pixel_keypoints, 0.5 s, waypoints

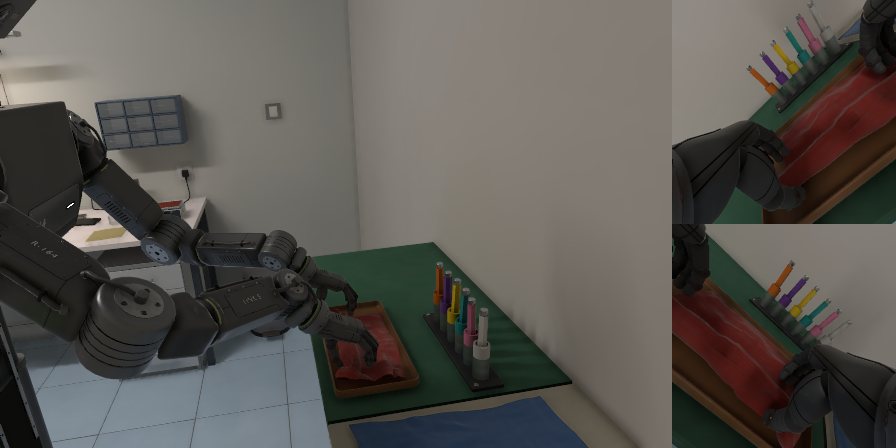R 33 257 888, 19 92 34, 97 -23 8, 40, tips 13 13 105, 18 66 105, 3 66 105, -10 66 102, -24 67 92. L 6 201 1053, 20 92 34, -97 23 -8, 40, tips 13 -12 104, 18 -65 105, 3 -66 105, -11 -67 102, -23 -68 92. Base. Camera 564, -7 -94 -32

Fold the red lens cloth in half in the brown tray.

R506626504501712503531701504t500499500i500500500r500500500l500500500 L493565503491640502513632502t500500500i500500500m500501500r500500500l500500500 B500500500
